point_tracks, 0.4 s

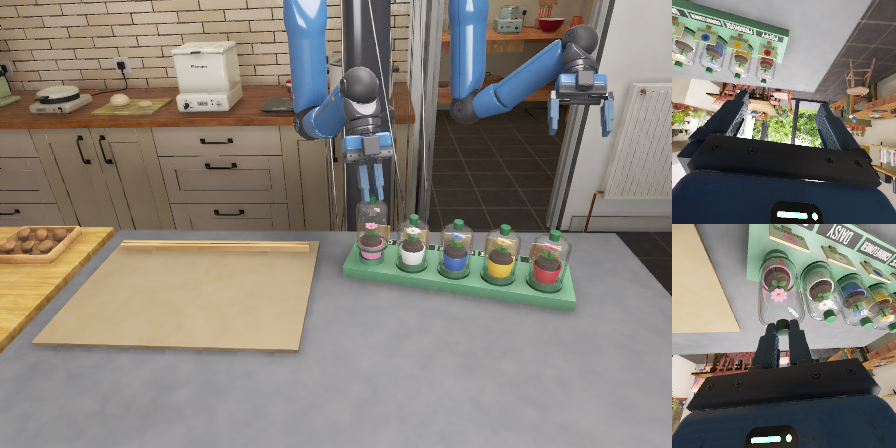R 75 -59 928, 12 99 5, 98 -13 14, 18. L 525 -206 974, -15 95 -29, 97 9 -23, 94. Base. Camera 1487, -4 -87 -50
0: (364.3, 136.0, 0.922)
1: (362.3, 195.6, 0.926)
2: (380.3, 193.3, 0.931)
10: (578.6, 79.7, 1.008)
11: (608.1, 128.4, 0.961)
12: (550.2, 126.4, 0.987)
base: (0.000, 0.000, 0.000)

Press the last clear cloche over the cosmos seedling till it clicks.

0: (364.5, 148.6, 0.936)
1: (364.9, 207.0, 0.940)
2: (378.0, 205.3, 0.944)
10: (578.6, 79.8, 1.008)
11: (608.1, 128.4, 0.961)
12: (550.2, 126.4, 0.987)
